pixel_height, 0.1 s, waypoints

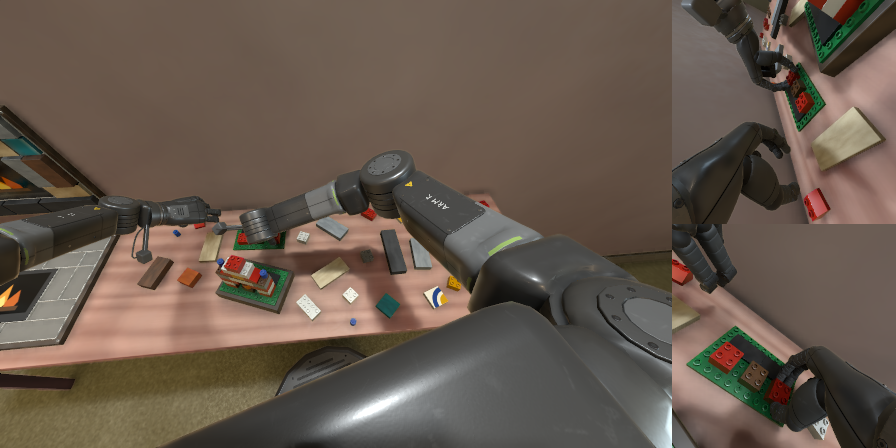R -195 636 416, 0 100 0, -8 0 100, 26, tips 15 24 124, 23 65 125, 6 65 124, -11 42 56, -22 42 51. L -404 593 447, -13 84 52, -97 1 -25, 43, tips 14 -18 124, 24 -75 125, 7 -76 126, -10 -41 66, -21 -39 60. Base. Head -20 54. Camera 663, 0 81 59, 100 0 0

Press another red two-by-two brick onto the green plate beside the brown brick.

R274237017498500499486t501522494i499492498m499491497r500500500l500500500 L204218069500499500501t500501500i500500500m500500500l500500500 B500500500 E501499
